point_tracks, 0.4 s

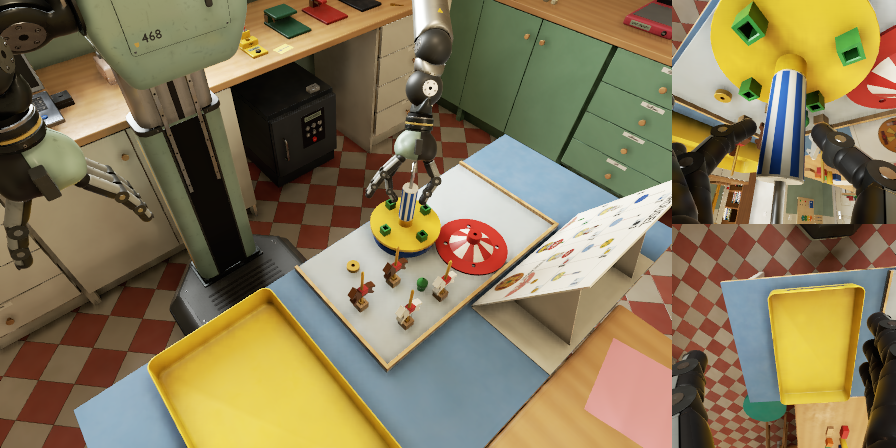R -330 6 550, 1 65 76, 78 -48 40, 126, tips 0 -75 145, 23 74 147, 0 74 147, -23 74 147. L 164 -62 950, -9 95 28, 99 11 -5, 45, tips 0 32 145, 23 -89 139, 0 -31 147, -23 -90 139. Base. Camera 811, -2 -65 -76
0: (30.7, 156.3, 0.459)
1: (21.8, 255.9, 0.521)
2: (136.4, 201.7, 0.579)
3: (0.000, -0.075, 0.145)
4: (0.023, 0.074, 0.147)
5: (0.000, 0.074, 0.147)
6: (-0.023, 0.074, 0.147)
10: (415.4, 141.8, 0.915)
11: (422.5, 197.1, 0.948)
12: (393.4, 194.1, 0.951)
13: (0.000, 0.032, 0.145)
14: (0.023, -0.089, 0.139)
15: (0.000, -0.031, 0.147)
16: (-0.023, -0.090, 0.139)
base: (0.000, 0.000, 0.000)

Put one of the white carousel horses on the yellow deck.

0: (30.9, 156.3, 0.459)
1: (21.9, 255.9, 0.521)
2: (136.5, 201.7, 0.579)
10: (415.4, 140.0, 0.916)
11: (421.7, 195.2, 0.949)
12: (394.1, 192.4, 0.952)
13: (0.000, 0.030, 0.145)
14: (0.023, -0.102, 0.130)
15: (0.000, -0.027, 0.147)
16: (-0.023, -0.103, 0.129)
